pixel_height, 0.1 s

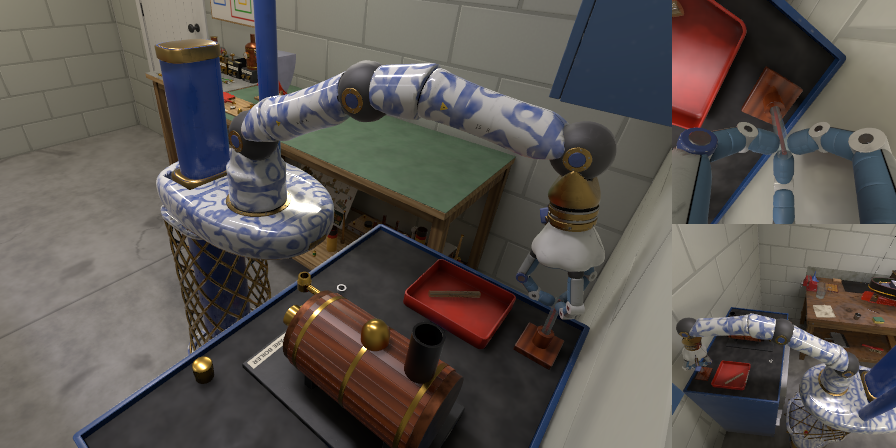R 368 442 439, 18 97 -13, 77 -22 -59, 8, tips 0 -13 132, 11 6 132, -10 5 132. Base. Camera 540, 3 57 82, 100 -5 0

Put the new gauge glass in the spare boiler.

R560299111500500500492t500503499i497499498m504498497 B500500500
